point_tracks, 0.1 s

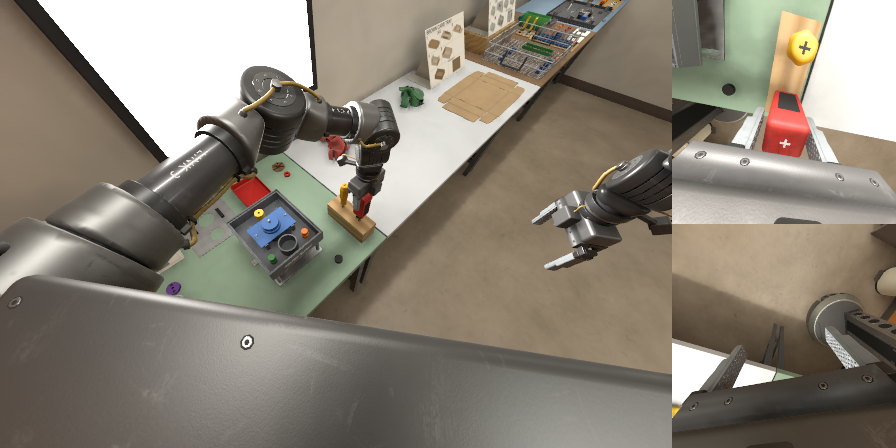R 488 42 521, 0 52 85, -21 84 -51, 110. L 88 -74 731, 0 52 85, 72 -59 36, 54. Base. Camera 1595, 0 -52 -86
0: (596.7, 211.9, 0.418)
1: (538.1, 217.9, 0.554)
2: (553.2, 267.1, 0.488)
10: (366.4, 174.3, 0.629)
11: (369.5, 194.2, 0.745)
12: (354.2, 206.7, 0.718)
base: (0.000, 0.000, 0.000)

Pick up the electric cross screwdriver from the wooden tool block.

0: (596.5, 211.8, 0.418)
1: (538.0, 217.9, 0.554)
2: (553.1, 267.1, 0.488)
10: (366.0, 175.1, 0.633)
11: (369.1, 194.7, 0.749)
12: (353.9, 207.1, 0.722)
